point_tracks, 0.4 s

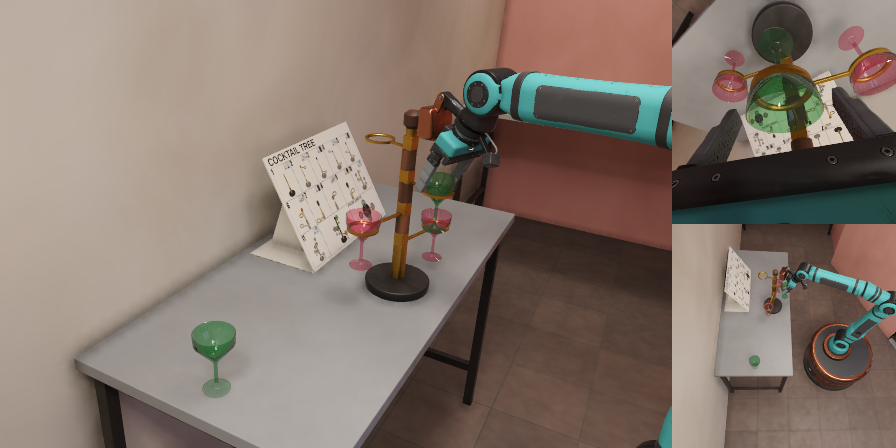R 215 -91 1220, -32 67 67, -77 23 -60, 100. Camera 707, 4 -91 -42
0: (465.2, 134.8, 1.140)
1: (456.7, 173.8, 1.256)
2: (418.5, 184.7, 1.185)

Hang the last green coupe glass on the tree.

0: (472.3, 120.8, 1.113)
1: (462.2, 161.9, 1.229)
2: (424.3, 172.5, 1.157)
